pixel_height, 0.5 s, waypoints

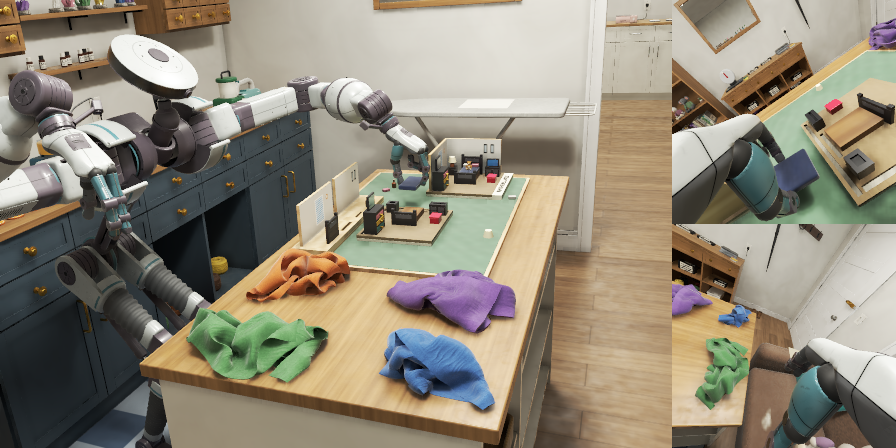R -455 371 1138, 1 100 0, 68 -1 -73, 119, tips 21 -14 152, 30 130 154, 6 130 155. L 193 576 1949, 1 100 -1, -91 1 41, 31, tips 22 -22 153, 22 -94 154, 9 -55 79. Base. Camera 670, -2 34 94, 100 7 0

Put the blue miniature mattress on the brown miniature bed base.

R103217300500500500500t500500500m500500500 L412187107499497499485t501489499i501510498m500500500 B500500500
